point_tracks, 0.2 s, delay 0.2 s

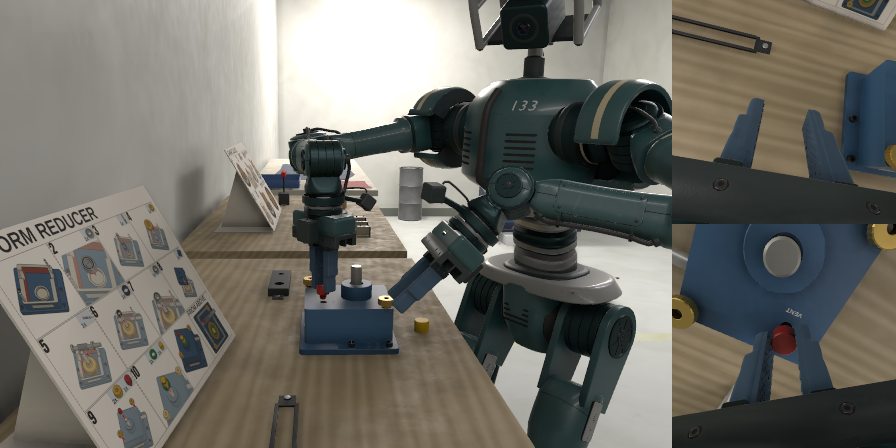R -21 99 972, 0 98 21, 66 16 -73, 20. L 90 102 801, -71 69 12, -3 -20 98, 35. Base. Camera 392, 1 -98 -20
0: (322.4, 212.2, 0.947)
1: (314.9, 279.1, 0.987)
2: (330.4, 284.7, 0.957)
10: (463.0, 237.0, 0.787)
11: (396.6, 290.1, 0.828)
12: (402.2, 302.9, 0.774)
base: (0.000, 0.000, 0.000)

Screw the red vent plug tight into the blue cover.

0: (322.3, 218.9, 0.949)
1: (318.5, 286.8, 0.981)
2: (326.2, 289.7, 0.967)
10: (463.1, 237.0, 0.788)
11: (396.6, 290.1, 0.828)
12: (402.3, 302.8, 0.775)
